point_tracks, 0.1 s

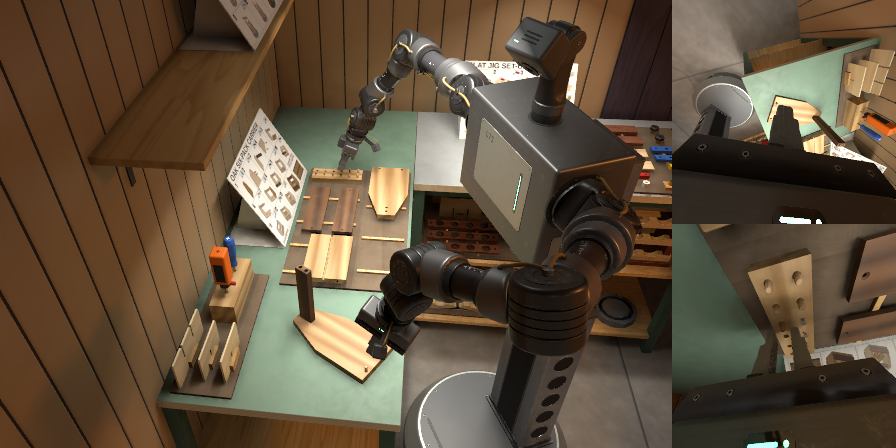R 20 -212 2113, -34 68 65, -13 64 -75, 20. L 75 250 1178, -23 62 75, -81 -55 21, 0. Base. Camera 1264, -3 -76 -65
0: (352.7, 138.1, 2.035)
1: (341.3, 160.9, 2.128)
2: (339.9, 167.2, 2.098)
10: (390.2, 317.4, 1.088)
11: (368.3, 344.5, 1.180)
12: (376.5, 350.4, 1.176)
base: (0.000, 0.000, 0.000)

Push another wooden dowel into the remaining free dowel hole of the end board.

0: (352.7, 141.2, 2.043)
1: (341.4, 163.6, 2.136)
2: (340.0, 170.0, 2.106)
10: (390.0, 317.5, 1.088)
11: (368.1, 344.5, 1.180)
12: (376.3, 350.4, 1.176)
